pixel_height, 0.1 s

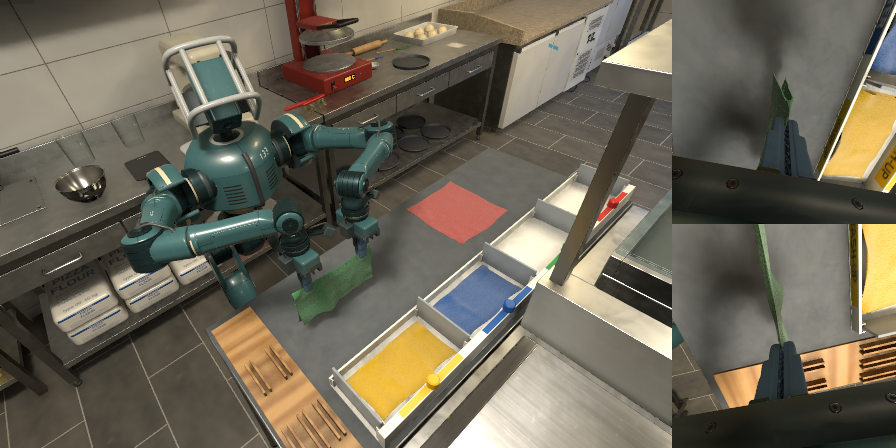R -136 702 589, 5 100 -7, 64 -9 -76, 2. L 3 702 692, 5 100 -6, 63 -7 -77, 2. Base. Camera 876, -6 65 75, 100 9 0

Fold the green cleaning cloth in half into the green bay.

R307283183498500499503 L362249183498500499503 B500500500
